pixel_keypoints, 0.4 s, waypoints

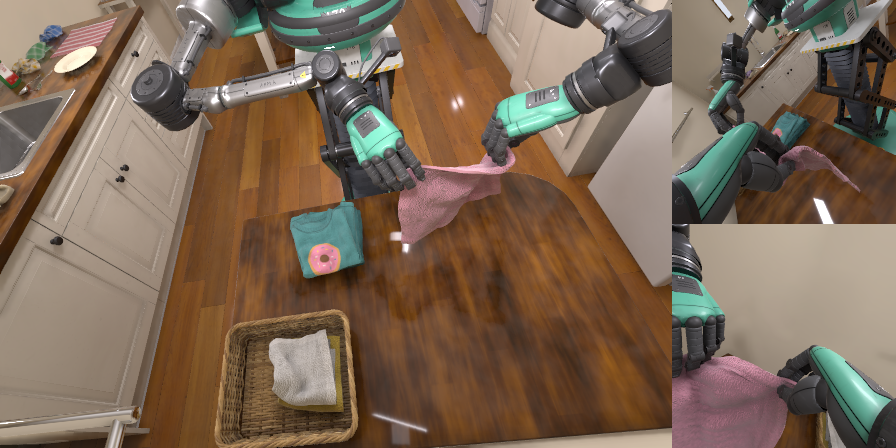R 131 -83 559, 61 62 50, 11 55 -83, 0, tips 15 48 121, 24 55 125, 4 56 126, -13 49 122, -28 51 109. L 293 -132 573, 10 51 85, 96 19 -23, 0, tips 21 -44 122, 22 -59 127, 4 -53 125, -13 -49 122, -27 -50 109. Base. Camera 1556, -20 -54 -82

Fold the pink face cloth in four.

R550309452577404466580411465t505526485i495481491m501488494r500500500l500501500 L695306516674393513661391513t499470483i497525489m501509495r500500500l500500500
